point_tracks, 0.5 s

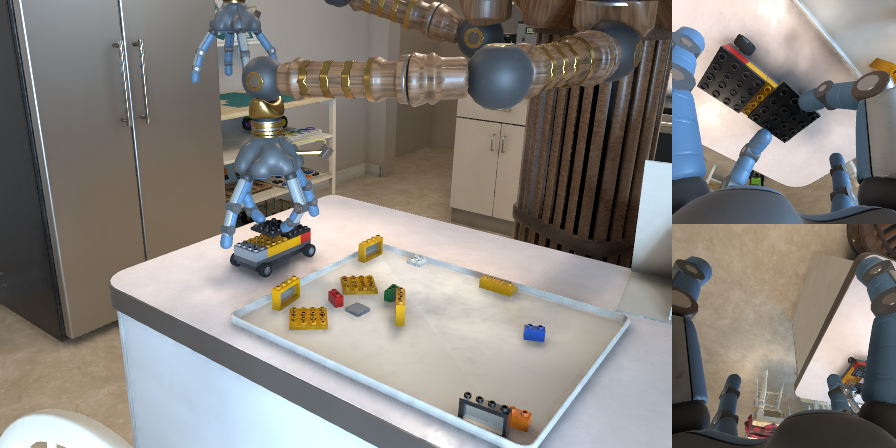R -258 -391 1650, -1 94 35, 37 33 -87, 195, tips 0 -110 179, 109 0 179, 0 109 179, -109 0 179. L -125 1 1243, 2 94 34, 74 21 -64, 52, tips 0 36 167, 116 0 177, 0 -36 167, -115 0 177. Base. Camera 1439, 1 -94 -35
0: (234.3, 25.8, 1.608)
1: (227.7, 69.1, 1.744)
2: (246.5, 78.9, 1.556)
3: (0.000, -0.110, 0.179)
4: (0.109, 0.000, 0.179)
5: (0.000, 0.109, 0.179)
6: (-0.109, 0.000, 0.179)
10: (268.4, 164.6, 1.203)
11: (284.5, 227.7, 1.220)
12: (259.6, 219.9, 1.266)
13: (0.000, 0.036, 0.167)
14: (0.116, 0.000, 0.177)
15: (0.000, -0.036, 0.167)
16: (-0.115, 0.000, 0.177)
base: (0.000, 0.000, 0.000)

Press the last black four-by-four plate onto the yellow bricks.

0: (234.4, 25.7, 1.607)
1: (227.8, 69.0, 1.743)
2: (246.7, 78.8, 1.555)
10: (261.1, 169.7, 1.226)
11: (274.4, 230.7, 1.249)
12: (254.3, 224.8, 1.283)
13: (0.000, 0.031, 0.165)
15: (0.000, -0.030, 0.164)
